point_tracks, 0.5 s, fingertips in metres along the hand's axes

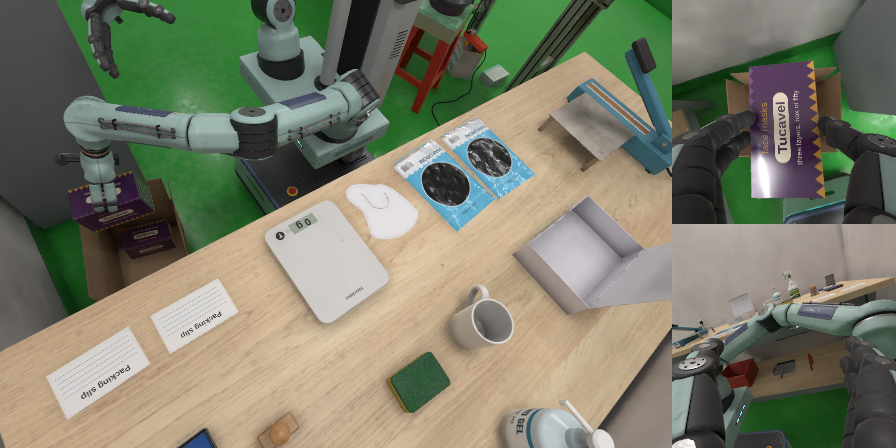R -461 -423 840, 67 73 -16, -74 67 -4, 152, tips 0 -92 177, 15 90 178, -15 90 178. L -646 -88 1004, -39 51 76, -38 -85 37, 84, tips 0 55 177, 15 -47 178, -15 -55 178. Camera 1576, 18 -46 -87
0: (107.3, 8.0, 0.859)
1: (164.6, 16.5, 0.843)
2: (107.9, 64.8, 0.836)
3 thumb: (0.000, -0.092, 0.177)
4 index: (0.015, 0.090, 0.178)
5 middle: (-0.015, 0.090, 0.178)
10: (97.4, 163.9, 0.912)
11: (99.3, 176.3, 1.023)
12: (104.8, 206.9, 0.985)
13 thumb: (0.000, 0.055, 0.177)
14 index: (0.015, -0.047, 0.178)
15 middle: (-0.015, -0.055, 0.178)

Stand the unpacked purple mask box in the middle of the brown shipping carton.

0: (114.1, 26.6, 0.901)
1: (168.9, 35.2, 0.884)
2: (114.9, 81.3, 0.878)
10: (104.2, 174.6, 0.953)
11: (105.8, 187.5, 1.061)
12: (110.5, 213.0, 1.028)
13 thumb: (0.000, 0.041, 0.176)
14 index: (0.015, -0.043, 0.178)
15 middle: (-0.015, -0.037, 0.176)
